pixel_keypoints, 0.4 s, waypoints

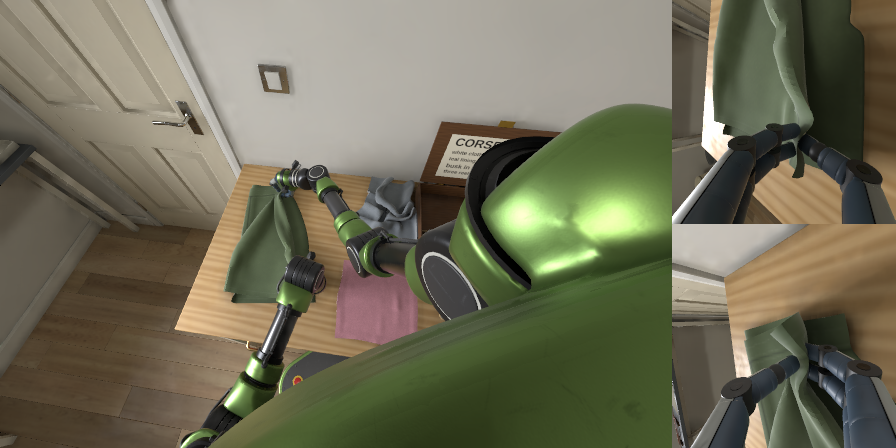R -231 -137 1011, -54 16 83, 81 37 45, 0, tips 0 8 140, 12 25 146, -12 24 146. L -139 188 820, -56 22 80, 82 30 49, 0, tips 0 20 143, 12 8 142, -12 8 142. Base. Head -32 60. Camera 1666, 0 -50 -87

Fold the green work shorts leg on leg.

R453434505439446504444449504t500513491i500484495m500484495 L475584511460588510455587510t500484494i500510494m500510494 B500500500 E501500
